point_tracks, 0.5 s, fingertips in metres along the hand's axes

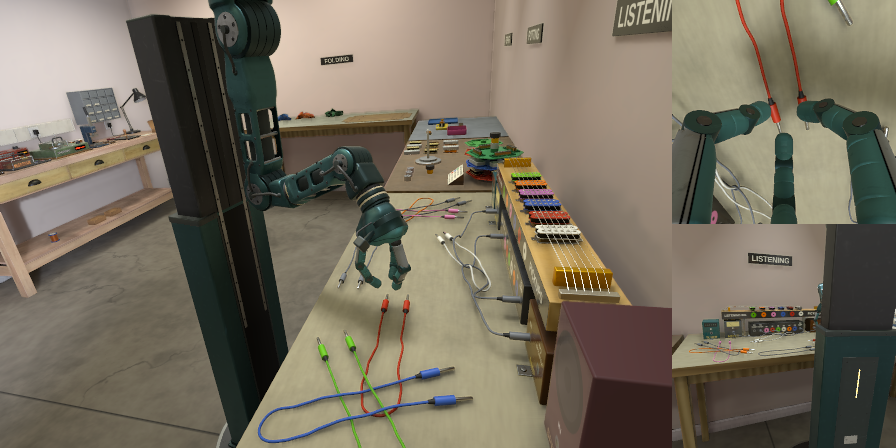R 106 110 786, 16 92 35, -52 -22 82, 29, tips 0 -23 153, 20 11 153, -20 11 153. Base. Camera 505, -10 -92 -38
0: (380.0, 222.8, 0.744)
1: (395.2, 281.9, 0.766)
2: (379.9, 273.8, 0.806)
3 thumb: (0.000, -0.023, 0.153)
4 index: (0.020, 0.011, 0.153)
5 middle: (-0.020, 0.011, 0.153)
base: (0.000, 0.000, 0.000)

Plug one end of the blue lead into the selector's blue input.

0: (379.6, 222.8, 0.744)
1: (394.9, 281.9, 0.766)
2: (379.6, 273.8, 0.806)
3 thumb: (0.000, -0.022, 0.153)
5 middle: (-0.020, 0.012, 0.153)
base: (0.087, -0.008, -0.185)
